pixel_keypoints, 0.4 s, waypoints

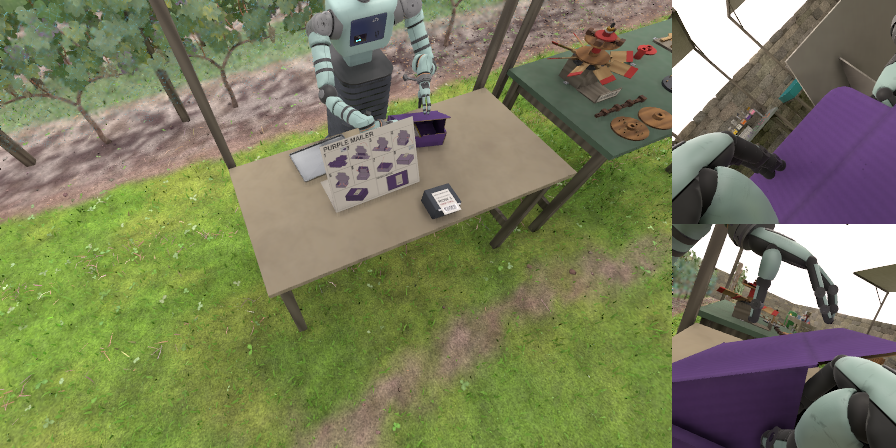R 290 -452 1538, 40 6 91, 90 -18 -39, 0, tips 12 34 104, 15 44 105, 3 44 105. L 400 -529 1486, 7 82 57, -8 -56 82, 81, tips 13 10 103, 18 -86 105, 3 -89 105. Base. Camera 1964, -3 -53 -85

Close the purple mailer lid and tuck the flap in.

R553344500557359500561357500t501525488i502486493m502480484 L590291495585328495589337494t500500500i500498500m500500500 B500500500
